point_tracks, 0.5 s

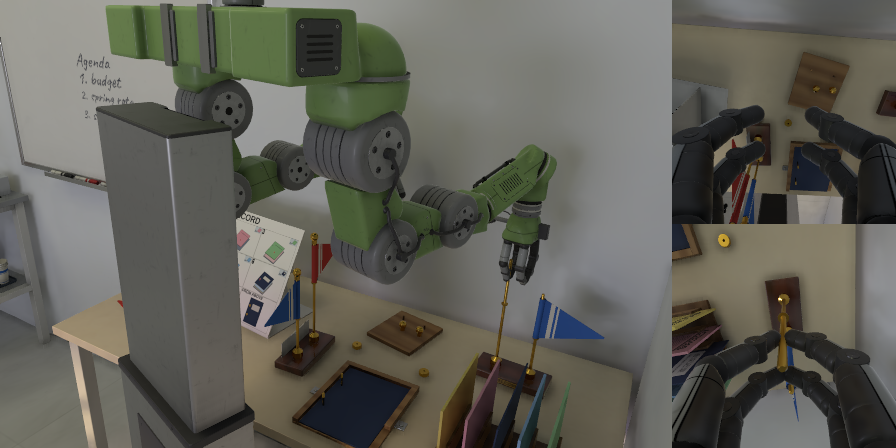R 404 117 1225, -2 93 36, 64 -27 72, 2, tips 18 -9 147, 18 8 147, -18 6 145, -18 -6 146. L 115 -38 1428, -2 93 36, 88 19 -44, 34, tips 18 25 147, 18 -25 146, -18 -25 146, -18 25 146. Base. Camera 815, 2 -93 -36
0: (522.9, 225.2, 1.182)
1: (513.5, 276.8, 1.217)
2: (517.5, 273.5, 1.233)
3: (0.018, -0.009, 0.147)
4: (0.018, 0.008, 0.147)
5: (-0.018, 0.006, 0.145)
6: (-0.018, -0.006, 0.146)
10: (381.3, 163.6, 1.384)
11: (388.7, 210.1, 1.416)
12: (369.6, 206.5, 1.439)
13: (0.018, 0.025, 0.147)
14: (0.018, -0.025, 0.146)
15: (-0.018, -0.025, 0.146)
16: (-0.018, 0.025, 0.146)
base: (0.000, 0.000, 0.000)

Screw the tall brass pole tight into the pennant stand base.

0: (518.2, 226.3, 1.175)
1: (506.7, 276.7, 1.217)
2: (515.4, 276.5, 1.218)
3: (0.019, 0.000, 0.143)
4: (0.018, -0.005, 0.141)
5: (-0.018, -0.003, 0.141)
6: (-0.018, 0.004, 0.141)
10: (381.4, 163.6, 1.384)
11: (388.9, 210.1, 1.415)
12: (369.7, 206.5, 1.439)
14: (0.018, -0.025, 0.147)
15: (-0.018, -0.025, 0.147)
16: (-0.018, 0.025, 0.147)
